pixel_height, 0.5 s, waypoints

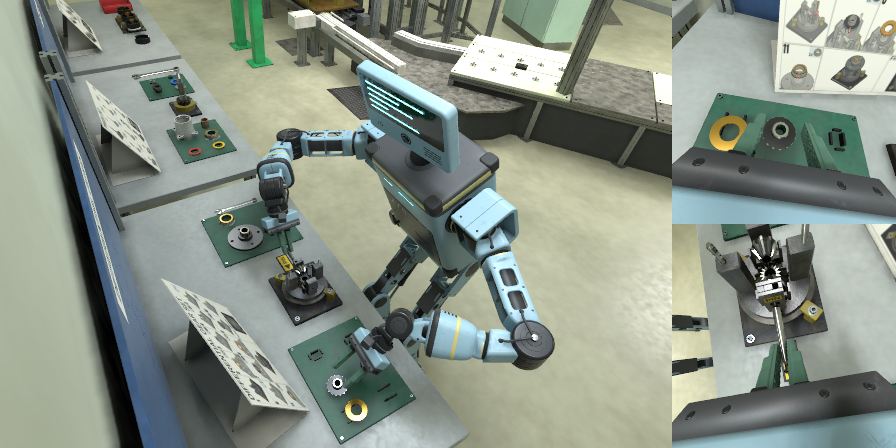R -109 1048 969, 23 88 -41, -86 -1 -52, 11. L 68 1069 548, -68 64 -36, -46 1 89, 51. Base. Camera 1134, 3 69 72, 100 -5 0

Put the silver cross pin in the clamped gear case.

R291255086500500500489 L341373065 B500500500
